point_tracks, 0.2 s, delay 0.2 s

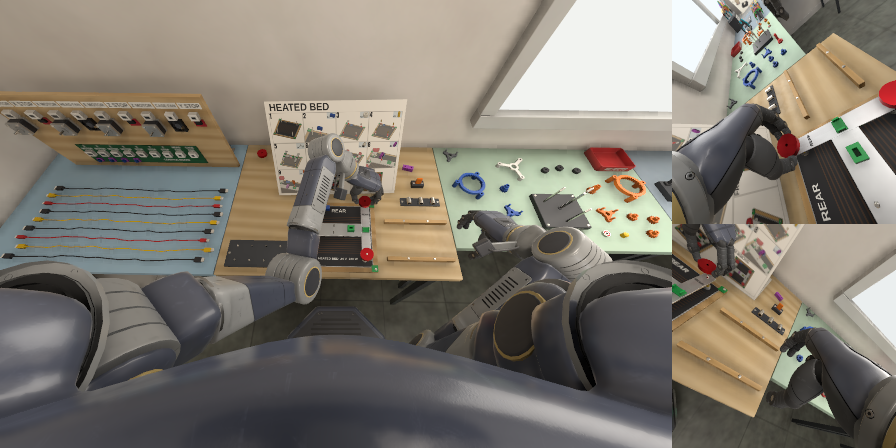R 340 40 577, 0 45 89, 0 -89 45, 67, tips 15 5 124, 24 87 125, 6 88 125, -10 40 66, -21 40 59. L 92 -75 714, 0 45 89, -100 5 -2, 31, tips 15 -23 124, 24 -70 125, 7 -68 125, -10 -43 56, -22 -41 51. Base. Head 0 63. Camera 685, 0 -45 -89
0: (497.1, 216.3, 0.470)
1: (471.8, 255.0, 0.557)
2: (462.6, 223.6, 0.596)
3: (0.015, 0.005, 0.124)
4: (0.024, 0.087, 0.125)
5: (0.006, 0.088, 0.125)
6: (-0.010, 0.040, 0.066)
7: (-0.021, 0.040, 0.059)
10: (368.8, 175.5, 0.606)
11: (355.8, 199.8, 0.713)
12: (371.9, 199.1, 0.714)
13: (0.015, -0.023, 0.124)
14: (0.024, -0.070, 0.125)
15: (0.007, -0.068, 0.125)
16: (-0.010, -0.043, 0.056)
17: (-0.022, -0.041, 0.051)
base: (0.000, 0.000, 0.000)
head: (-0.001, 1.098)

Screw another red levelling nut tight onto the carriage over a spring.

0: (497.1, 216.3, 0.470)
1: (471.8, 254.9, 0.557)
2: (462.6, 223.6, 0.596)
3: (0.015, 0.006, 0.124)
4: (0.024, 0.088, 0.125)
10: (368.5, 177.6, 0.614)
11: (358.0, 201.3, 0.721)
12: (369.3, 200.8, 0.722)
13: (0.015, -0.037, 0.121)
14: (0.023, -0.062, 0.124)
15: (0.006, -0.062, 0.122)
16: (-0.010, -0.044, 0.055)
17: (-0.021, -0.041, 0.051)
head: (0.000, 1.096)
